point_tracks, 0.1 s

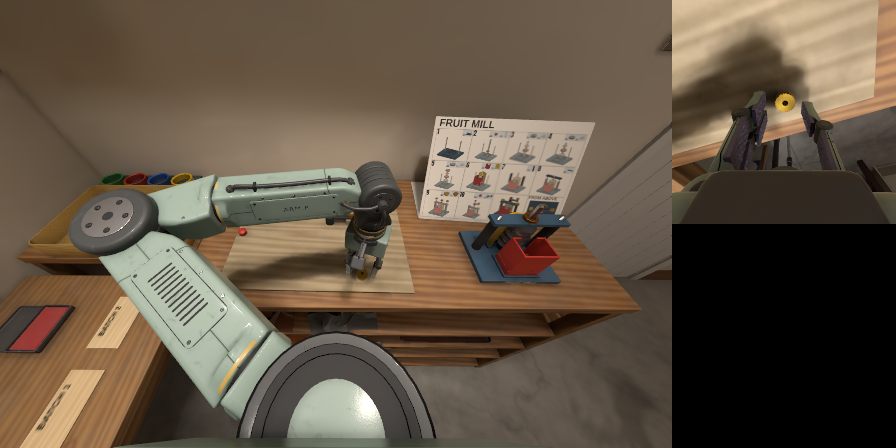R 65 106 551, 0 66 75, 93 27 -23, 45. Base. Head 0 49. Camera 1337, 0 -66 -75
0: (366.8, 235.8, 0.461)
1: (349.0, 262.0, 0.559)
2: (374.6, 270.3, 0.543)
base: (0.000, 0.000, 0.000)
head: (0.002, 0.848)

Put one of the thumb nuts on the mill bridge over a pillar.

0: (366.6, 240.2, 0.473)
1: (349.2, 265.2, 0.570)
2: (374.3, 273.4, 0.555)
